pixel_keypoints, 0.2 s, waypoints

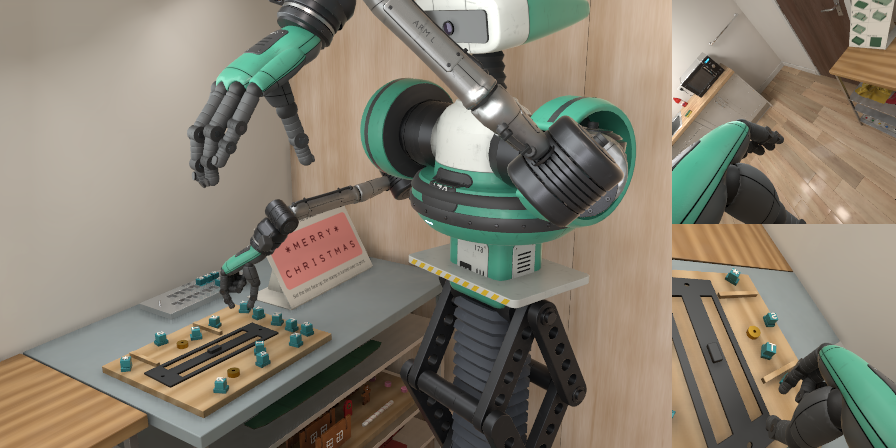R -214 177 1612, 5 95 29, -99 2 10, 15, tips 15 26 124, 15 68 125, 7 44 74, -10 40 66, -21 39 60. L -82 -63 734, 3 95 30, 84 -19 51, 96, tips 15 12 123, 21 -106 124, 4 -106 125, -13 -107 122, -28 -104 102. Base. Camera 728, -3 -96 -29

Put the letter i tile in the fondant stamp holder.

R408554468419630470407631468t500500500i500500500m500500499r500499500l500501499 L411227500 B500500500
